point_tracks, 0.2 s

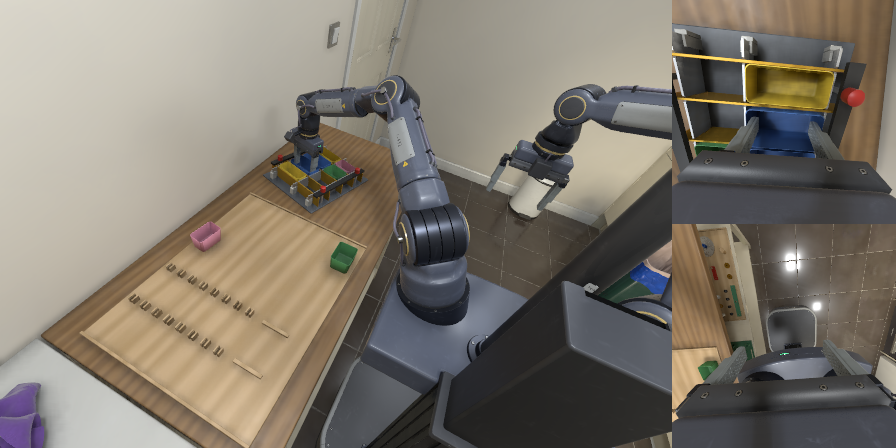R 432 -70 750, -15 70 70, 89 40 -21, 110. L -111 -208 1110, -15 70 70, -72 -56 41, 71. Base. Camera 695, 15 -70 -70
0: (545.7, 150.8, 0.667)
1: (487.9, 183.9, 0.764)
2: (542.8, 204.4, 0.737)
10: (306.7, 134.0, 1.026)
11: (295.3, 158.2, 1.129)
12: (312.8, 170.6, 1.092)
base: (0.000, 0.000, 0.000)

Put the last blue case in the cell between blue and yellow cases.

0: (545.7, 150.8, 0.667)
1: (487.9, 183.9, 0.764)
2: (542.9, 204.3, 0.737)
10: (306.7, 134.5, 1.028)
11: (295.1, 158.5, 1.131)
12: (313.0, 171.2, 1.093)
